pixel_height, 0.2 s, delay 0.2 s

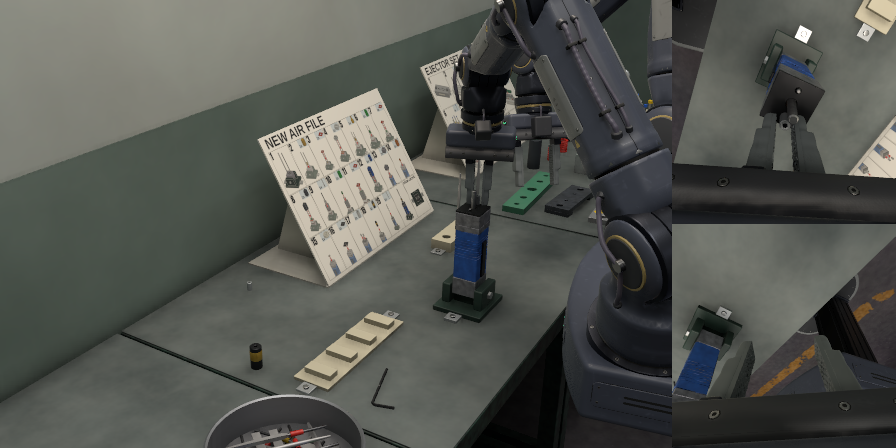R 362 540 1399, 4 94 -34, 99 0 13, 55. L 232 522 1275, 0 100 -1, -97 0 23, 14. Base. Camera 721, -1 41 91, 100 2 0

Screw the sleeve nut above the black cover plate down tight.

R536178181 L475196199500441500486 B500500500
